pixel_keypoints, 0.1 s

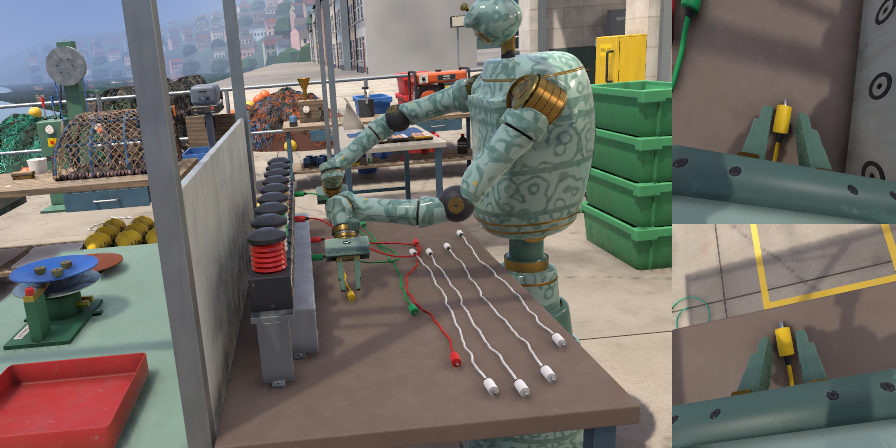R -11 -42 2391, 2 66 75, 99 -9 5, 27. L 36 154 1621, 8 94 -34, -100 8 -3, 27. Base. Camera 593, -7 -96 -25

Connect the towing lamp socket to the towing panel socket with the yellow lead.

R495454501490488501502486501 L509531502504601502523598502 B500500500
